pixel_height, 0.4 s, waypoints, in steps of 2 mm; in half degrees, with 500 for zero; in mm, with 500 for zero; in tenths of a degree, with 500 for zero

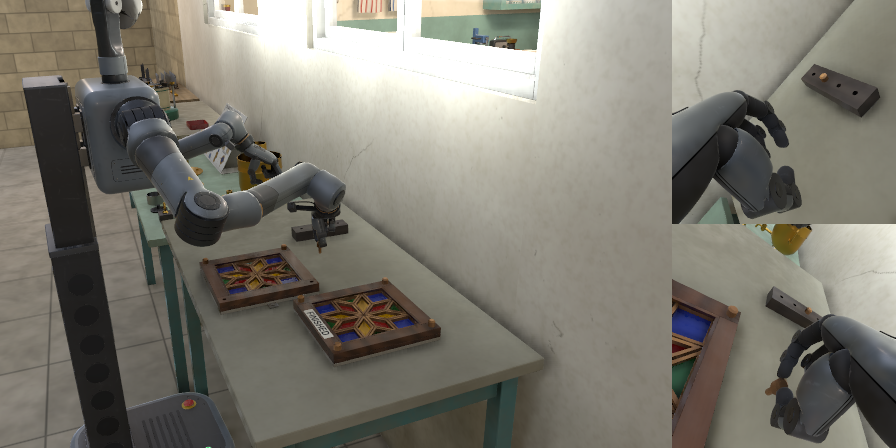R -52 642 1491, 0 100 7, -8 -7 99, 3, tips 16 32 108, 25 57 109, 6 45 63, -14 43 56. L -231 592 1849, 0 100 1, -99 0 -11, 10, tips 18 -28 108, 26 -65 109, 6 -43 74, -13 -40 66. Base. Camera 1547, -1 37 93, 100 2 0

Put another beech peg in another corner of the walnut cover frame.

R312259450499501501497t503512494i499489493m500500501r500499501 L266184478500500500501t500500500i499500500m500500500r500500500 B500500499
